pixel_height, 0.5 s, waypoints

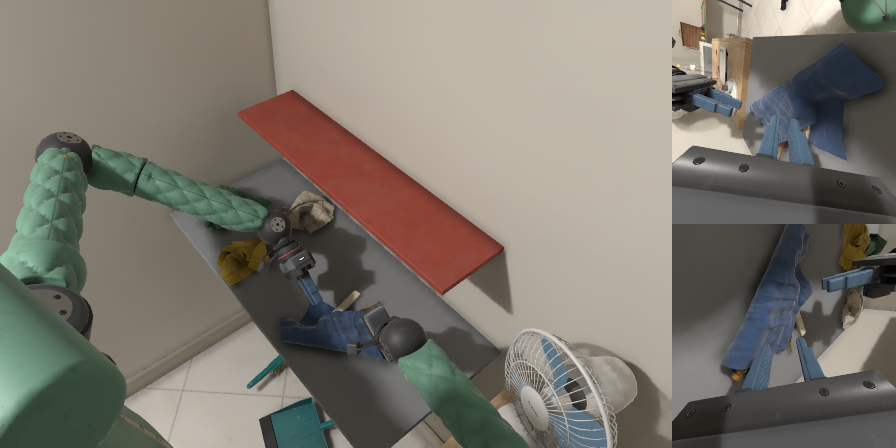R 78 1052 667, -27 74 61, -47 -65 59, 35. L -50 1074 766, 50 59 -63, -37 80 47, 14. Base. Camera 1164, 0 72 69, 100 0 0

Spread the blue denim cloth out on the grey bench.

R370316093473502474497 L313294081515500512496 B500500500
